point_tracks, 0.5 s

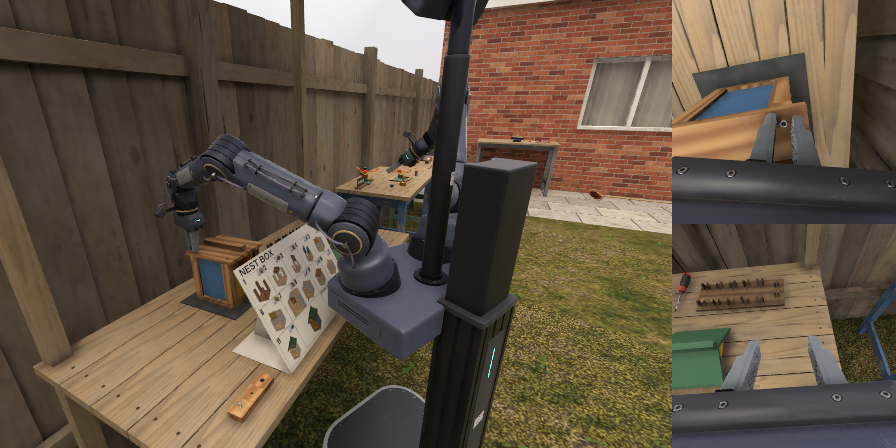R 254 -251 1446, -69 48 54, 44 -32 84, 50. L -472 77 1046, 0 94 35, -78 -22 58, 15. Base. Camera 641, 0 -94 -35
0: (411.9, 152.6, 1.381)
1: (388.1, 169.6, 1.417)
2: (392.5, 167.0, 1.476)
10: (186.8, 211.7, 1.004)
11: (190.0, 244.7, 1.057)
12: (195.5, 247.5, 1.036)
base: (0.000, 0.000, 0.000)

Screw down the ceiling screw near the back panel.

10: (186.8, 211.7, 1.004)
11: (186.9, 246.9, 1.041)
12: (198.5, 245.3, 1.053)
